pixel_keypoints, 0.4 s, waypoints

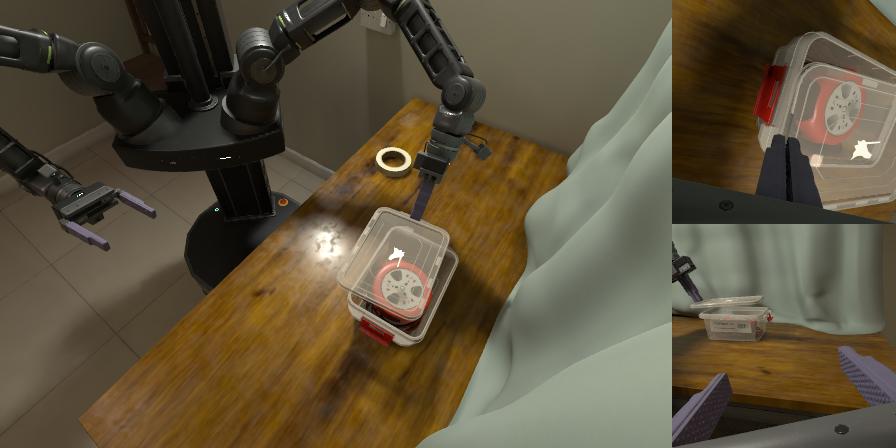R -460 7 721, 89 43 -17, -41 57 -71, 110. L 187 -23 751, -23 86 45, -41 34 -85, 2. Camera 742, 0 -59 -80

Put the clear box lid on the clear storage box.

R252470500316480500266531500 L616430496593505493594502485
